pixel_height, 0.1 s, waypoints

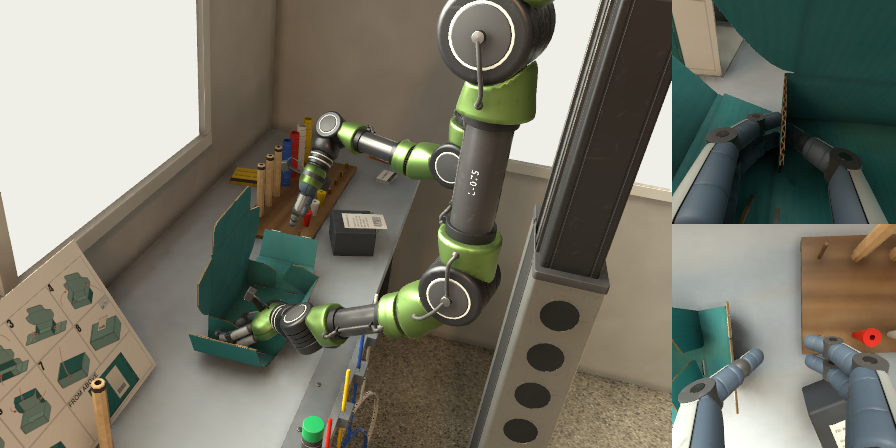R -29 801 1393, -27 96 7, 21 -1 98, 42, tips 0 -30 145, 12 29 146, -12 29 147. L -154 891 1026, -81 55 19, 24 1 97, 0, tips 0 5 143, 12 -9 146, -12 -9 146. Base. Camera 920, 4 51 86, 100 -9 0

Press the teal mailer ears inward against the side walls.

R296220098493501501501t500500500i500500500m500500500 L225336023501500501500t500480489i500521490m500519491 B500500500
